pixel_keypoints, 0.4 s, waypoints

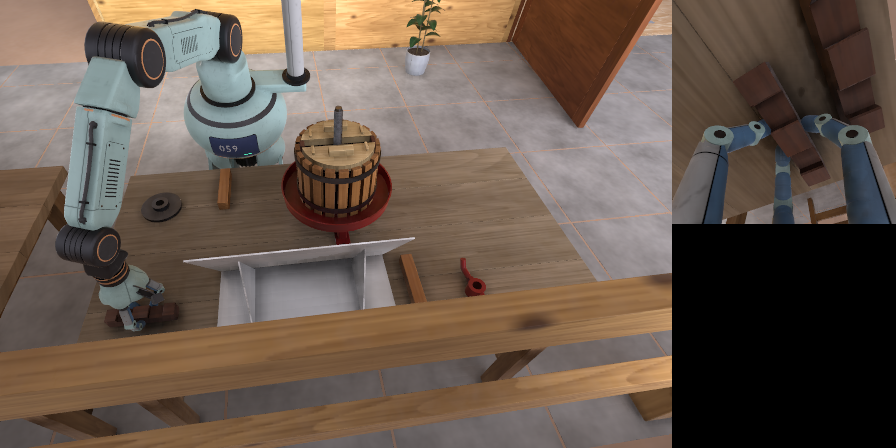R -444 199 851, -2 65 76, -78 47 -41, 32, tips 0 -22 145, 26 16 147, -19 9 145. Base. Camera 809, 2 -65 -76

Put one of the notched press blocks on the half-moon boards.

R266550410301591418283608421t500502499i492495497m502500499 B500500500
